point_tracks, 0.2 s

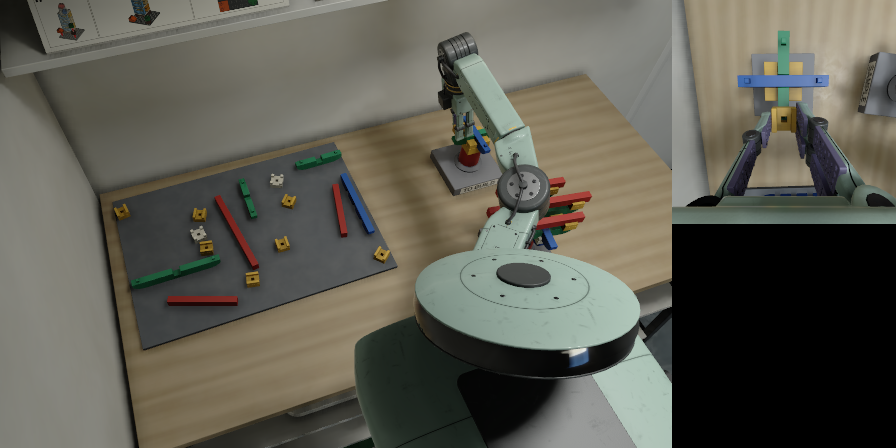R 310 -243 1486, 20 51 84, 32 77 -55, 29. Base. Camera 1250, 1 -58 -81
0: (458.1, 92.1, 1.385)
1: (455.0, 118.9, 1.499)
2: (463.6, 132.4, 1.472)
base: (0.000, 0.000, 0.000)

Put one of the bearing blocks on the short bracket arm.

0: (457.8, 93.1, 1.389)
1: (457.2, 123.8, 1.495)
2: (460.7, 129.3, 1.484)
